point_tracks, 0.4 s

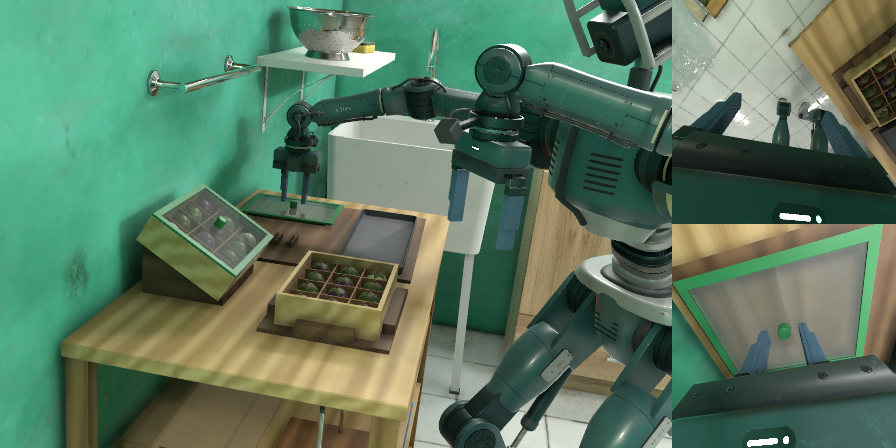R -105 -67 1900, -9 95 30, 98 14 -14, 40. L 193 3 1018, -9 95 30, -38 -31 87, 110. Base. Camera 1318, 9 -95 -30
0: (296.8, 149.7, 1.864)
1: (281.4, 194.8, 1.904)
2: (304.7, 198.1, 1.896)
10: (492.1, 137.0, 0.982)
11: (453.2, 210.6, 1.074)
12: (506.4, 240.8, 0.961)
base: (0.000, 0.000, 0.000)

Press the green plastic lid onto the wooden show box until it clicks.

0: (296.4, 155.0, 1.867)
1: (281.0, 199.9, 1.908)
2: (304.2, 203.2, 1.899)
10: (492.1, 137.1, 0.982)
11: (453.2, 210.6, 1.074)
12: (506.4, 240.9, 0.961)
